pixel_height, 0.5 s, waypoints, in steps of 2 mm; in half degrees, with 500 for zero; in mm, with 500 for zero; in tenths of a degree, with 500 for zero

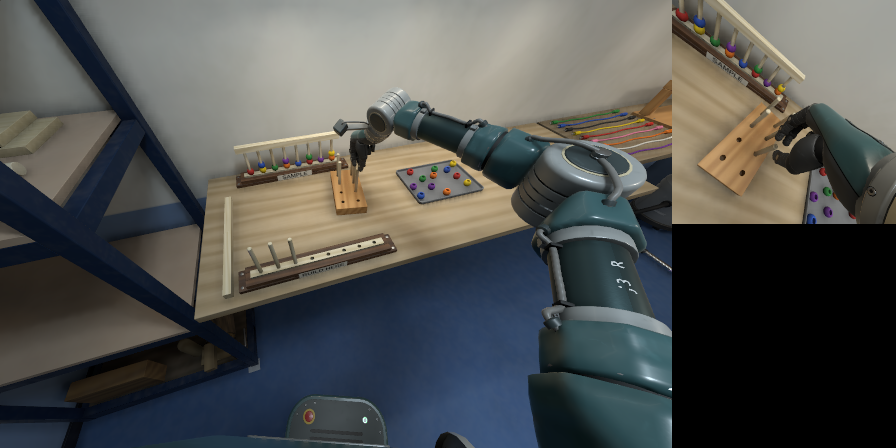R 69 399 580, 1 100 1, -29 0 96, 13, tips 15 33 125, 24 61 126, 7 61 125, -10 40 66, -21 39 59. Base. Camera 1417, 0 76 65, 100 0 0

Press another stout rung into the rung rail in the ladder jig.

R357170498501500500487t500508500i500491500m500493501r500500500l500500500
